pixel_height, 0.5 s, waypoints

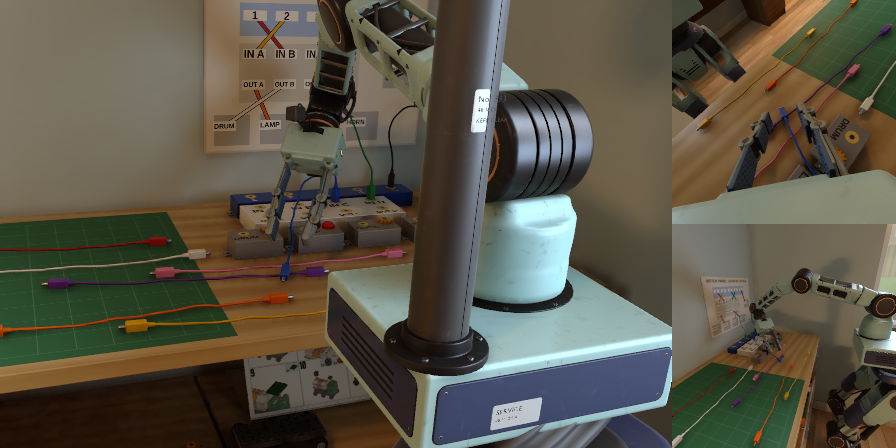R -48 431 1176, -19 68 -71, -97 0 26, 46. Base. Camera 501, 2 34 94, 100 -6 0

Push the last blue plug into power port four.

R289234061500496500482 B500500500
